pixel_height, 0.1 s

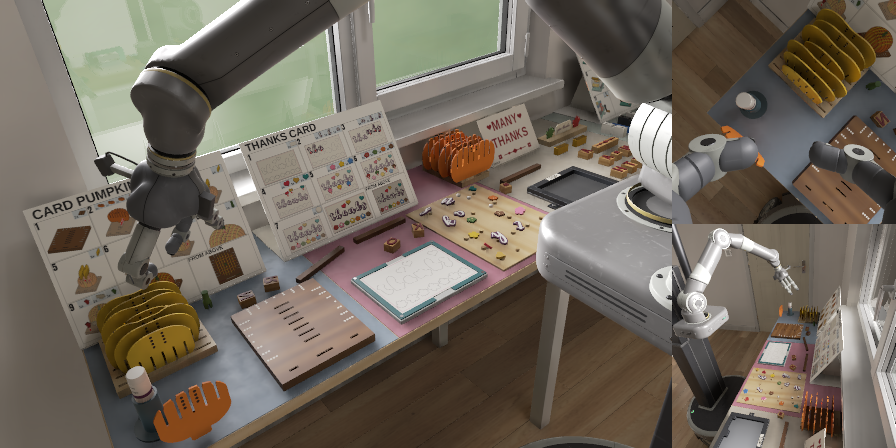R -305 412 636, -37 92 12, 28 -1 96, 41, tips 0 -33 158, 30 122 159, 0 31 160, -30 122 160. Base. Camera 701, -5 51 86, 99 10 0

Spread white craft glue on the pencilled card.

R133294257500518501501t500500500i500502498m500500500r500504496 B500500500
